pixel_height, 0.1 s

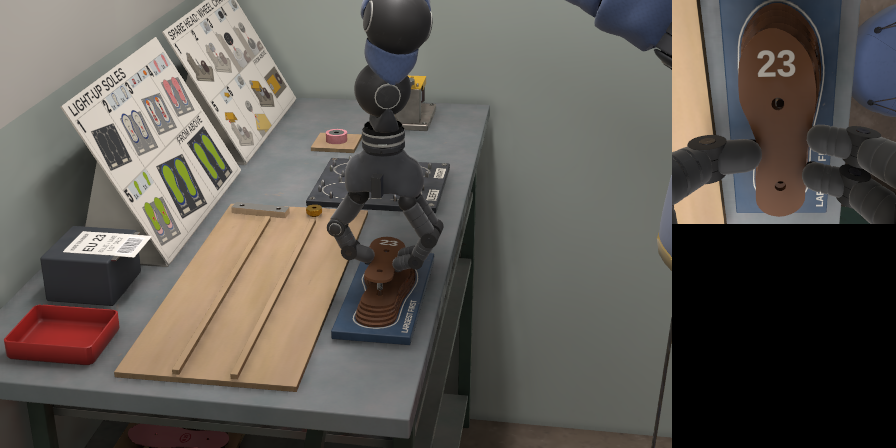R 53 716 1468, 1 100 0, 96 0 -26, 31, tips 0 -28 159, 15 26 161, -15 25 160. Camera 789, -1 41 91, 100 3 0

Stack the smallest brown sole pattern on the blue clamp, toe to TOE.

R385263071500502500486t500504499i500496499m500498499
